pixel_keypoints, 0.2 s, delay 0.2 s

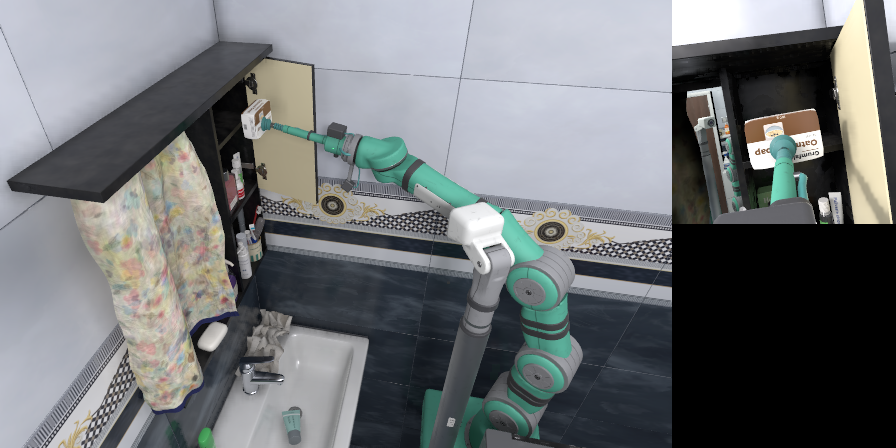R -169 -235 1035, -93 -31 19, 35 -57 75, 0. Camera 1295, 0 -80 -60

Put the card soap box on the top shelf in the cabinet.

R472366498422346497427341497
